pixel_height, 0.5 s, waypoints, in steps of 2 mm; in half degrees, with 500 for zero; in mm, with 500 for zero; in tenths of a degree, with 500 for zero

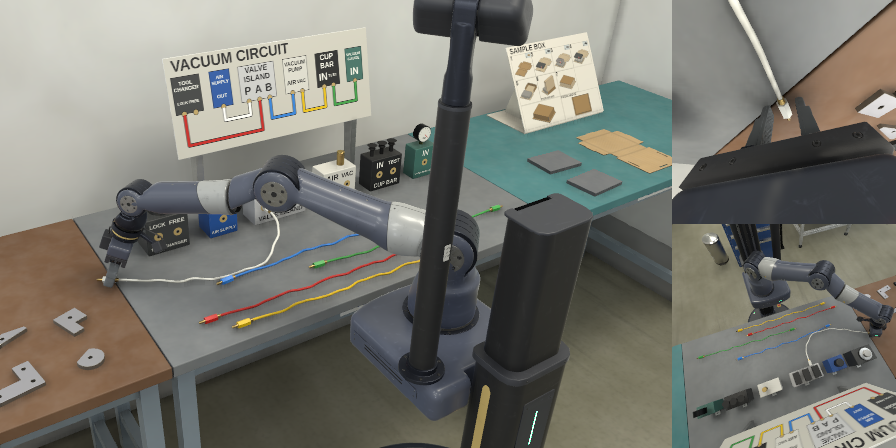R -487 989 1375, -36 93 -2, 5 0 -100, 34. Base. Camera 1867, 2 52 86, 100 -4 0

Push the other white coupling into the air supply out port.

R110275439500500500466 B500500500
